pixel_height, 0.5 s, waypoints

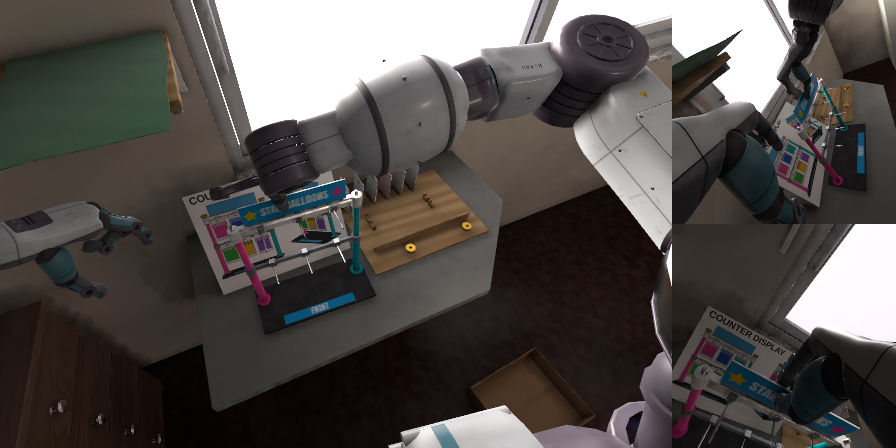R -137 498 483, 0 100 10, -26 -9 96, 0, tips 22 47 153, 30 66 155, 6 68 154. L -375 446 306, 11 98 18, -54 20 -82, 57, tips 22 -4 154, 22 -108 155, 8 -54 93. Base. Camera 865, -4 77 64, 100 5 0

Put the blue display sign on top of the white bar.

R281199367500500500512t500492500i500510500m500508500 L121260419500500500473t500482500i501521500m500500500 B500500500
